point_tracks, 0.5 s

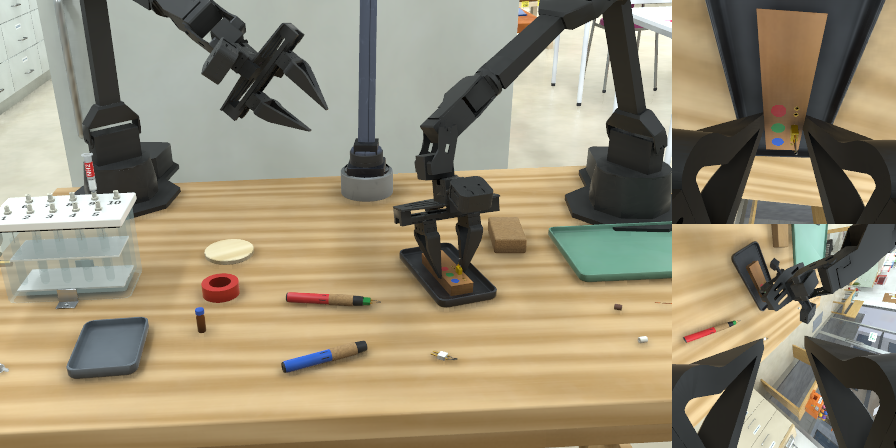R -34 -150 1005, 75 66 -3, 61 -71 -36, 37. L 168 66 1066, 11 98 17, 96 -15 23, 33. Camera 530, -3 -91 -41
0: (245.2, 57.0, 1.009)
1: (298.3, 129.7, 1.015)
2: (323.0, 98.0, 0.995)
10: (443.4, 186.7, 1.045)
11: (467.1, 265.1, 1.072)
12: (433.5, 271.0, 1.060)

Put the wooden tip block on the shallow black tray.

0: (245.2, 57.0, 1.009)
1: (298.3, 129.7, 1.015)
2: (322.9, 97.9, 0.995)
10: (443.9, 187.9, 1.046)
11: (472.1, 265.4, 1.075)
12: (428.9, 272.9, 1.060)
